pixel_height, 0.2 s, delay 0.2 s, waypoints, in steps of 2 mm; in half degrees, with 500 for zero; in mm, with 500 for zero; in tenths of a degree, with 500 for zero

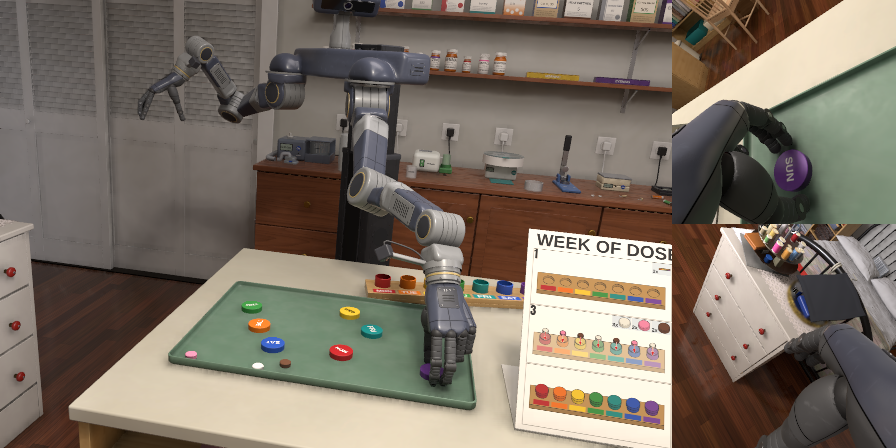R -523 189 1759, 0 100 0, -94 0 -35, 96, tips 15 -12 123, 21 106 124, 4 106 125, -13 107 122, -28 104 102. L 197 472 838, 0 100 0, -8 0 100, 52, tips 15 -14 124, 23 -80 125, 6 -80 125, -10 -40 66, -21 -39 60. Base. Camera 1290, 2 27 96, 100 -7 0

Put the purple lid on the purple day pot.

R161116550500500500500t500500500i500500500r500500500 L432367409501499500489t500495500i500506500m500506500l501500499 B500500500
